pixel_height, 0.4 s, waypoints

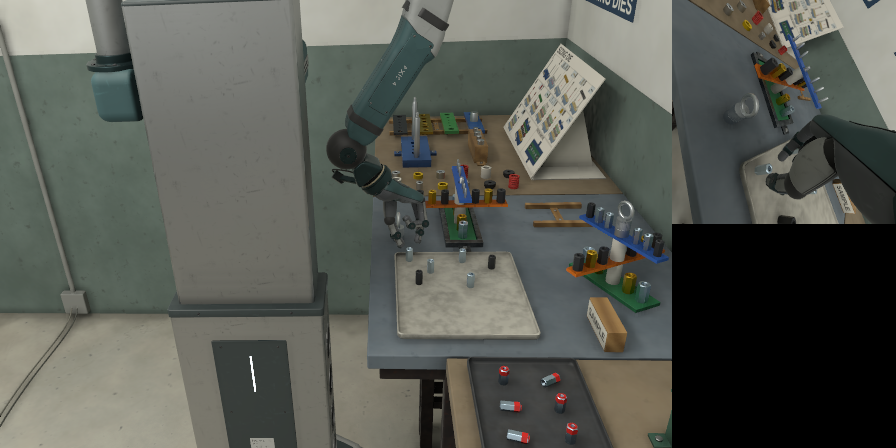R 122 608 1103, 11 97 -24, 92 0 40, 12, tips 15 27 124, 15 66 126, 7 44 74. Base. Camera 662, -2 46 89, 100 4 0

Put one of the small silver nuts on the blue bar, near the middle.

R408247032500500500501t500500500i500500500m500500499 B500500500
